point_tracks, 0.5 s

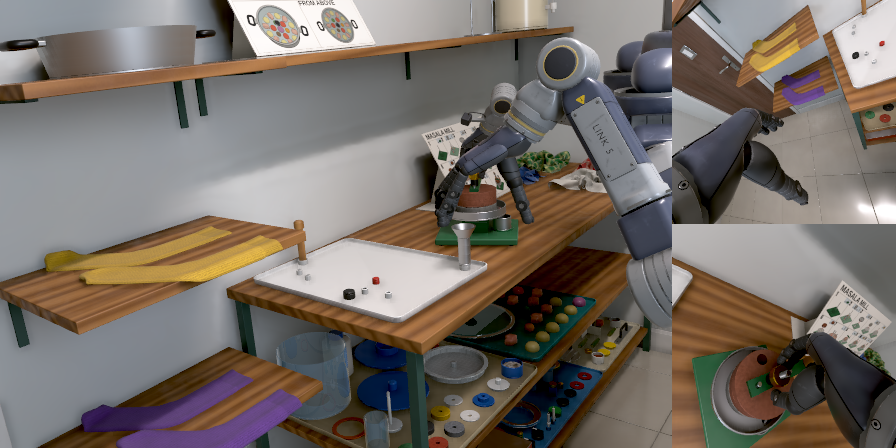R 395 -145 1765, 10 96 26, -44 -19 88, 38, tips 13 20 124, 24 73 125, 6 74 126, -10 40 60, -22 40 53. L 222 -12 917, 10 96 27, 93 1 -36, 96, tips 15 12 123, 21 -106 124, 4 -106 125, -13 -107 122, -28 -104 102. Base. Camera 567, -9 -96 -27
0: (471.8, 130.0, 1.733)
1: (480.3, 173.4, 1.739)
2: (467.4, 170.9, 1.790)
3: (0.013, 0.020, 0.124)
4: (0.024, 0.073, 0.125)
5: (0.006, 0.074, 0.126)
6: (-0.010, 0.040, 0.060)
7: (-0.022, 0.040, 0.053)
10: (482.2, 134.1, 0.884)
11: (525.7, 215.1, 0.896)
12: (445.7, 214.8, 0.938)
13: (0.015, 0.012, 0.123)
14: (0.021, -0.106, 0.124)
15: (0.004, -0.106, 0.125)
16: (-0.013, -0.107, 0.122)
17: (-0.028, -0.104, 0.102)
base: (0.000, 0.000, 0.000)

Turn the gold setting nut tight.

0: (471.9, 129.5, 1.733)
1: (481.4, 171.5, 1.758)
2: (465.0, 171.9, 1.772)
3: (0.015, 0.025, 0.124)
4: (0.024, 0.066, 0.125)
5: (0.007, 0.066, 0.125)
6: (-0.010, 0.040, 0.066)
7: (-0.021, 0.039, 0.059)
10: (481.7, 134.2, 0.885)
11: (525.3, 215.1, 0.897)
12: (445.3, 214.9, 0.938)
